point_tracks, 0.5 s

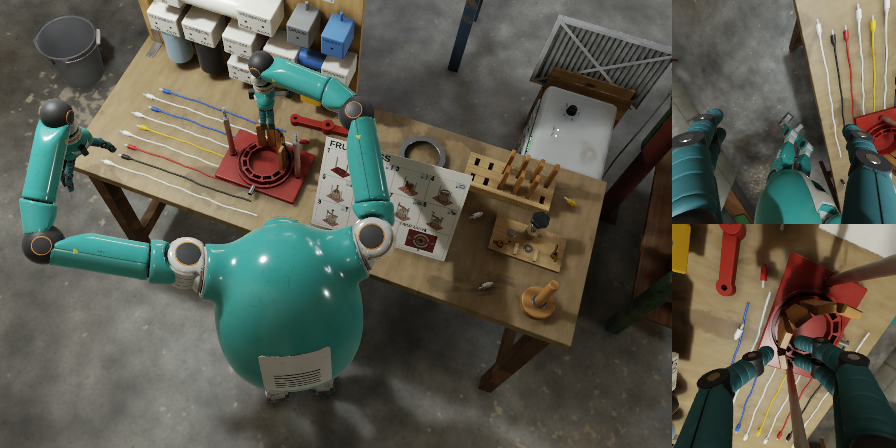R -203 -314 1919, -1 48 87, 6 87 -48, 21, tips 0 -20 145, 12 19 146, -12 19 146. L -646 -151 1677, -2 43 90, 66 -67 33, 126, tips 0 75 145, 12 -74 147, -12 -74 147. Base. Camera 1771, 3 -44 -90
0: (263.9, 91.8, 1.814)
1: (267.2, 112.9, 1.929)
2: (267.4, 123.8, 1.909)
3: (0.000, -0.020, 0.145)
4: (0.012, 0.019, 0.146)
5: (-0.012, 0.019, 0.146)
10: (72.9, 140.5, 1.568)
11: (110.4, 147.7, 1.701)
12: (66.4, 183.5, 1.652)
13: (0.000, 0.075, 0.145)
14: (0.012, -0.074, 0.147)
15: (-0.012, -0.074, 0.147)
base: (0.000, 0.000, 0.000)

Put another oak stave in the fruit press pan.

0: (308.5, 92.1, 1.806)
1: (310.9, 113.3, 1.921)
2: (307.0, 123.7, 1.902)
3: (0.000, -0.020, 0.146)
4: (0.012, 0.018, 0.146)
10: (73.3, 140.3, 1.568)
11: (110.7, 147.6, 1.701)
12: (66.7, 183.3, 1.652)
